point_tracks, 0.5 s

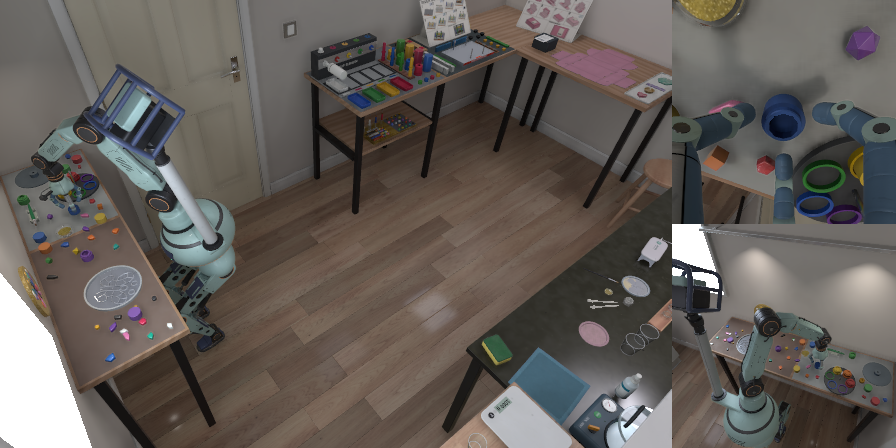R -1135 -82 1976, -1 70 72, -61 -57 54, 58, tips 0 -37 146, 32 18 146, -32 19 147. Base. Camera 1411, 1 -70 -71
0: (58.7, 182.5, 1.890)
1: (73.1, 208.8, 1.955)
2: (67.6, 198.8, 1.997)
3: (0.000, -0.037, 0.146)
4: (0.032, 0.018, 0.146)
5: (-0.032, 0.019, 0.147)
base: (0.000, 0.000, 0.000)

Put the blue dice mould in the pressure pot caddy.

0: (60.6, 186.0, 1.903)
1: (74.3, 211.0, 1.972)
2: (69.8, 203.0, 2.007)
3: (0.000, -0.029, 0.146)
4: (0.025, 0.015, 0.146)
5: (-0.024, 0.014, 0.147)
